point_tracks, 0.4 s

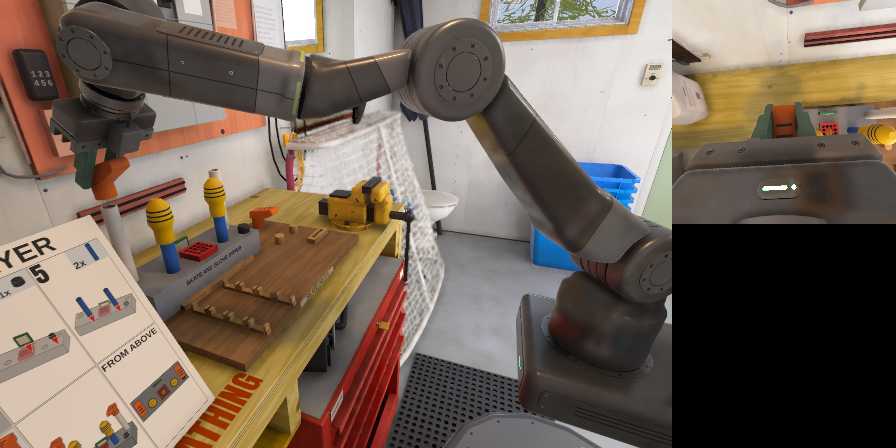R -353 -72 516, -51 67 54, 40 -37 84, 29. Base. Camera 376, -3 -92 -39
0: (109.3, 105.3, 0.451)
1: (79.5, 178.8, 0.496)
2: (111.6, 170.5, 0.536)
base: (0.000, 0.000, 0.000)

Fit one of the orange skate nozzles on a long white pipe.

0: (109.3, 112.4, 0.454)
1: (90.4, 182.5, 0.511)
2: (104.2, 178.7, 0.528)
